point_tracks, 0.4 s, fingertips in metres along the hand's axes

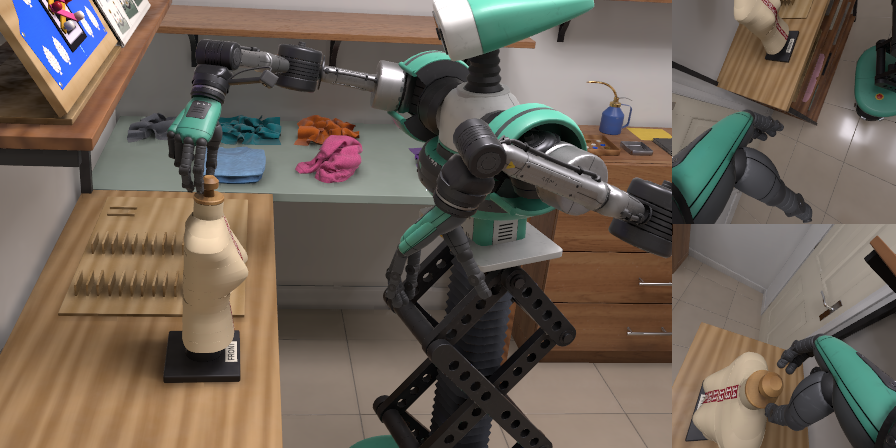R -232 -78 1454, -6 91 40, -26 38 -89, 48, tips 15 15 125, 24 78 125, 7 78 126, -10 40 66, -21 39 59. L 148 93 1150, 25 94 23, 82 -8 -57, 96, tips 15 12 123, 21 -106 124, 4 -106 125, -13 -107 122, -28 -104 102. Base. Camera 910, 6 -91 -41
0: (201.5, 111.4, 1.406)
1: (209.3, 171.9, 1.484)
2: (193.4, 184.7, 1.424)
3 thumb: (0.015, 0.015, 0.125)
4 index: (0.024, 0.078, 0.125)
5 middle: (0.007, 0.078, 0.126)
6 ring: (-0.010, 0.040, 0.066)
7 little: (-0.021, 0.039, 0.059)
10: (422.9, 208.1, 1.123)
11: (481.7, 289.1, 1.117)
12: (406.1, 292.2, 1.183)
13 thumb: (0.015, 0.012, 0.123)
14 index: (0.021, -0.106, 0.124)
15 middle: (0.004, -0.106, 0.125)
16 ring: (-0.013, -0.107, 0.122)
17 little: (-0.028, -0.104, 0.102)
base: (0.000, 0.000, 0.000)

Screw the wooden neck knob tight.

0: (205.1, 111.0, 1.406)
1: (211.8, 172.2, 1.482)
2: (197.7, 183.7, 1.428)
3 thumb: (0.015, 0.019, 0.124)
4 index: (0.024, 0.076, 0.125)
5 middle: (0.007, 0.075, 0.125)
10: (422.9, 208.2, 1.122)
11: (481.7, 289.2, 1.117)
12: (406.1, 292.3, 1.183)
